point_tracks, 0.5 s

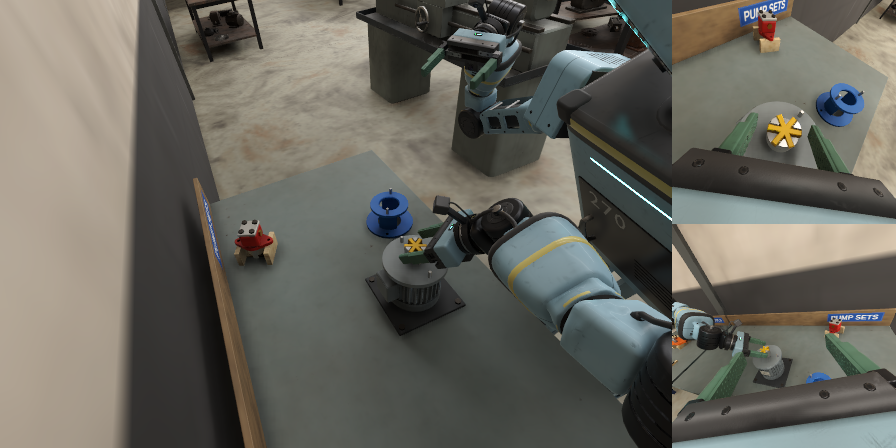R 241 -315 750, -66 72 -22, -69 -45 57, 110. L 163 44 722, -54 18 82, 59 -61 53, 70. Base. Camera 715, -11 -72 -69
0: (480.7, 40.4, 0.777)
1: (476.5, 81.5, 0.713)
2: (423.3, 68.4, 0.787)
10: (464.0, 235.4, 0.624)
11: (424.9, 230.8, 0.746)
12: (403.9, 259.1, 0.699)
base: (0.000, 0.000, 0.000)

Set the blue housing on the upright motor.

0: (454.7, 63.2, 0.807)
1: (444.9, 108.9, 0.757)
2: (399.8, 93.0, 0.835)
10: (488.5, 224.1, 0.569)
11: (442.0, 221.1, 0.691)
12: (420.4, 251.1, 0.644)
